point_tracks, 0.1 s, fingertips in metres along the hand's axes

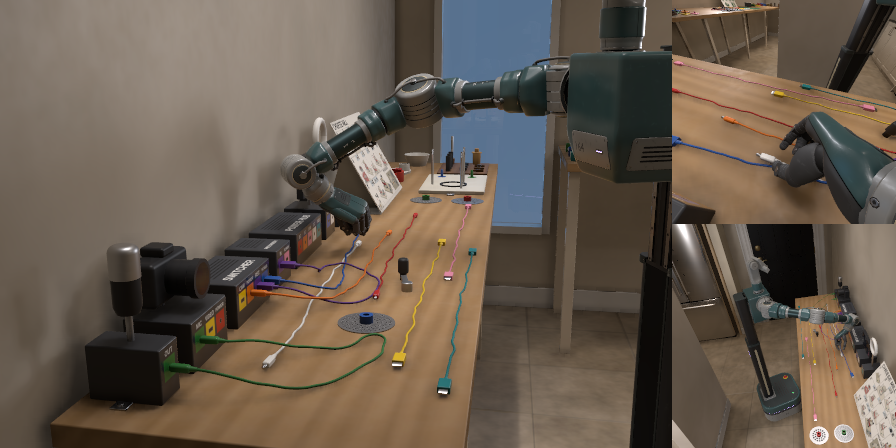R 46 16 1731, 14 72 68, 97 4 -23, 9, tips 15 30 124, 15 65 125, 6 43 74, -10 41 65, -22 39 59. Base. Camera 454, -2 -97 -23
0: (348.1, 192.4, 1.649)
1: (348.4, 229.6, 1.735)
2: (360.2, 230.1, 1.728)
3 thumb: (0.015, 0.030, 0.124)
4 index: (0.015, 0.065, 0.125)
5 middle: (0.006, 0.043, 0.074)
6 ring: (-0.010, 0.041, 0.065)
7 little: (-0.022, 0.039, 0.059)
base: (0.000, 0.000, 0.000)

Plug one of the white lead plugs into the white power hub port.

0: (348.6, 198.1, 1.669)
1: (350.8, 234.8, 1.753)
2: (358.9, 235.1, 1.748)
3 thumb: (0.015, 0.035, 0.123)
4 index: (0.016, 0.060, 0.124)
7 little: (-0.022, 0.039, 0.060)
